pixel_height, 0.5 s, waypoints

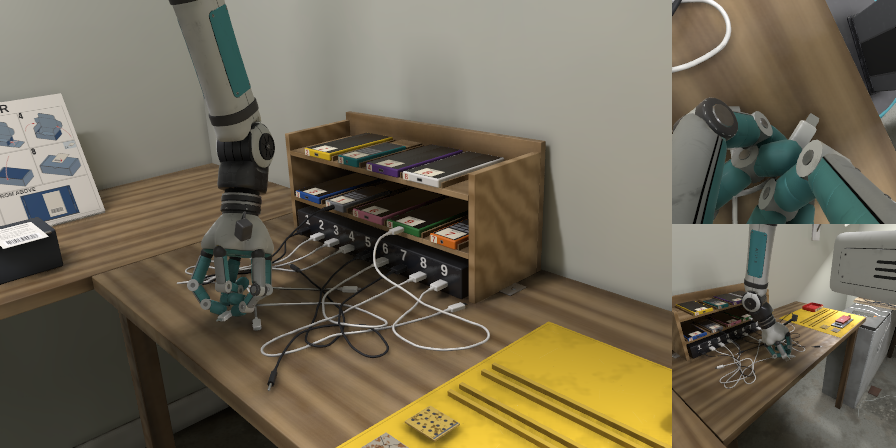R -183 444 855, -12 88 -45, -76 21 62, 10, tips 0 -9 132, -21 7 90, 10 15 131, 12 1 116, 10 -10 115. Base. Camera 459, -2 34 94, 100 7 0

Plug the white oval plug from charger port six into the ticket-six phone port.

R232315015500500500490t500505495i501500502m497496497r499494495l502505495
